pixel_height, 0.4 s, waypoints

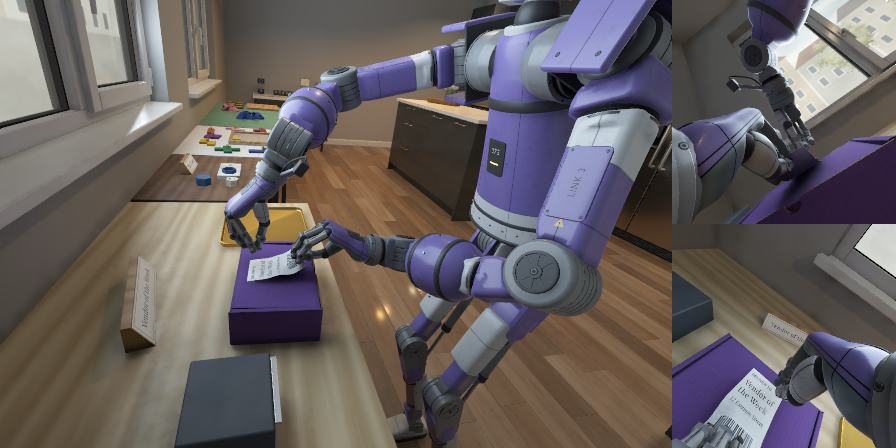R -135 338 576, 17 99 -3, -93 15 -34, 0, tips 14 39 124, 21 48 125, 4 49 125, -12 51 122. L -43 347 576, -85 50 -16, 50 86 7, 0, tips 15 -41 123, 22 -52 125, 4 -53 125, -12 -47 120. Camera 461, 4 43 90, 100 -10 0

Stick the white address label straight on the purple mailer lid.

R253264090500500501500t500504499i500502500m500500500r500500500 L299259100501500497500t501491497i499507497m500502499r500500500
